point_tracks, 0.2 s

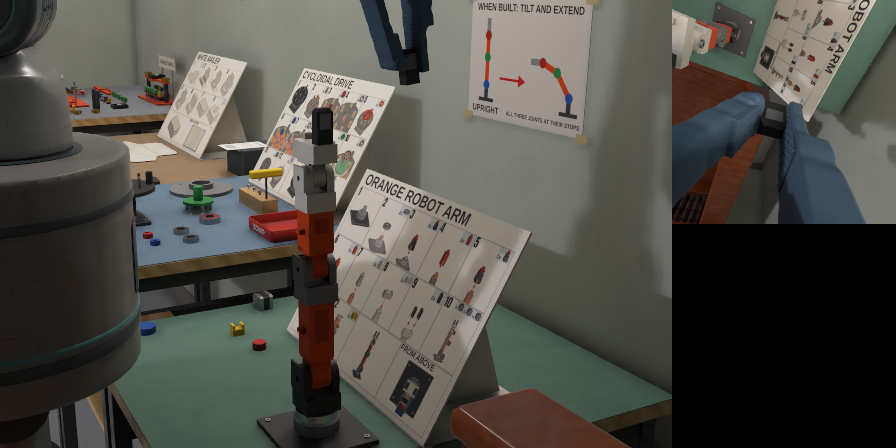R 94 -195 1039, 12 94 31, 83 -26 49, 19. Base. Camera 567, 0 -96 -27
0: (403.6, -42.1, 1.002)
1: (400.2, 64.0, 1.029)
2: (425.3, 58.5, 1.048)
base: (0.000, 0.000, 0.000)

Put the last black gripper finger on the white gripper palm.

0: (368.6, -40.9, 0.977)
1: (366.8, 66.6, 1.008)
2: (381.0, 64.6, 1.017)
